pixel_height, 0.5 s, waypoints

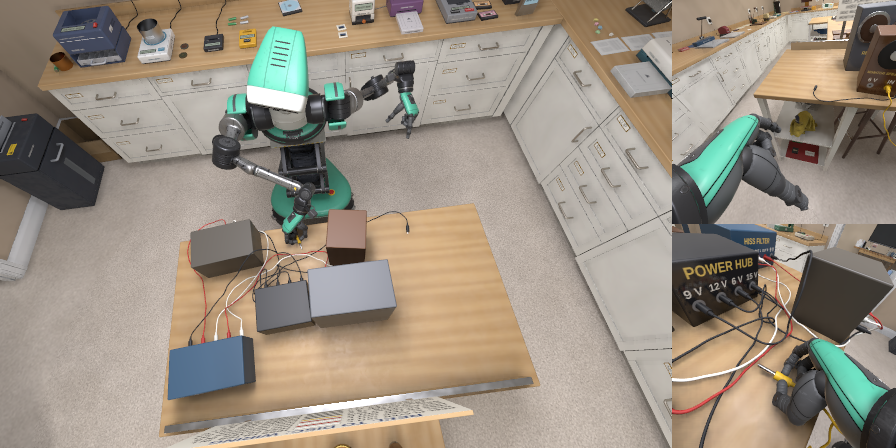R -207 1110 448, 19 92 -36, -91 2 -42, 1, tips 19 35 106, 20 56 109, 6 46 61, -10 44 55, -22 42 50. L 207 971 890, -38 87 -31, -64 -1 77, 72, tips 15 12 123, 15 -106 123, 6 -43 75, -10 -40 67, -21 -39 60. Base. Camera 1110, -5 90 43, 100 5 0

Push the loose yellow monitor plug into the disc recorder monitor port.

R298241000500500500499t502519488i503482487m500500501r499500501l501499501 L397127139500500500499t500500500i500500500m500500500r500500500l499500501 B500499500
